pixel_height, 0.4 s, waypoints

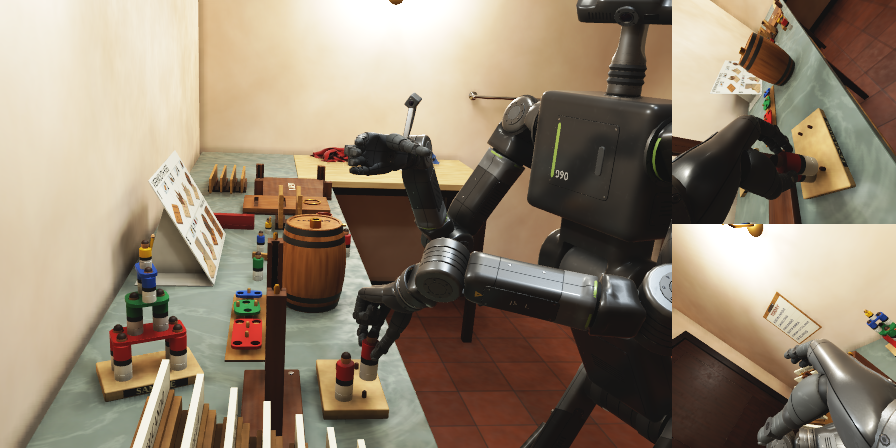R 102 169 1039, 20 -9 -98, -98 -7 -20, 96, tips 15 -12 123, 21 106 124, 4 106 125, -13 107 122, -28 104 102. L 86 484 939, -34 94 -1, 29 10 -95, 23, tips 15 -28 124, 24 -66 125, 6 -66 125, -10 -43 56, -22 -42 50. Base. Camera 602, 1 28 96, 100 -5 0

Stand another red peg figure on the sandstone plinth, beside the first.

R390148433 L368353102499499498485t501486496i499507499m500507498r500500500l501501500 B500500500
